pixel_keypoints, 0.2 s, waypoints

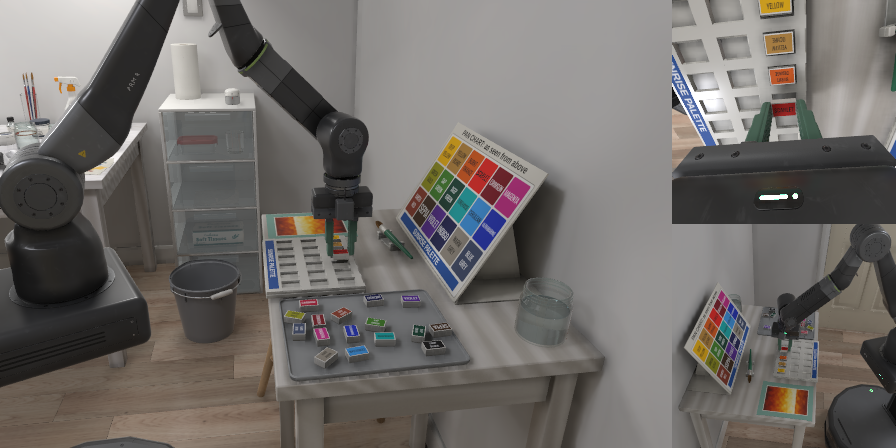R 9 48 1041, -2 92 39, 99 -4 15, 30. Base. Camera 1292, 2 -92 -39

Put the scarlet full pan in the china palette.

R505451501493538502515536501 B500500500
